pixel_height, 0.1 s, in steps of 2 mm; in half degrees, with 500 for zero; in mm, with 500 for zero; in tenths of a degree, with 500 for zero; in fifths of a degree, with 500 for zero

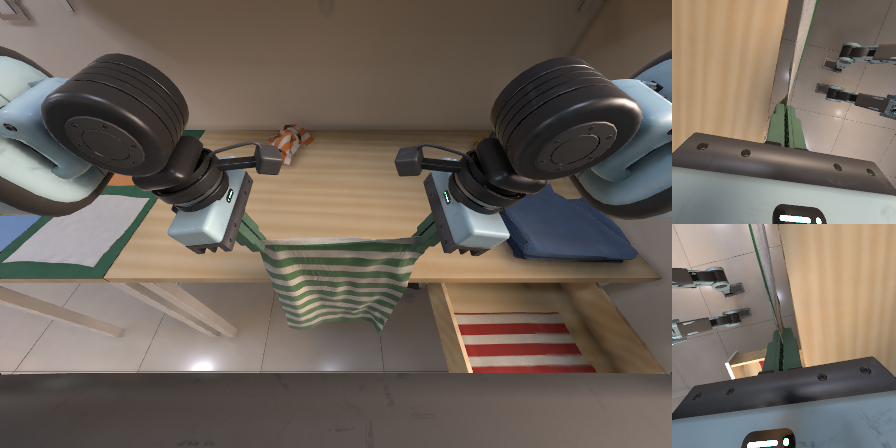R 130 293 196, -21 97 9, 0 -9 100, 2. L -125 292 196, 21 98 8, -1 8 -100, 2. Base. Head 0 52. Camera 1305, 0 78 62, 100 0 0

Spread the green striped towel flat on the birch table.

R411246489500500500501 L262245490500500500498 B500500500
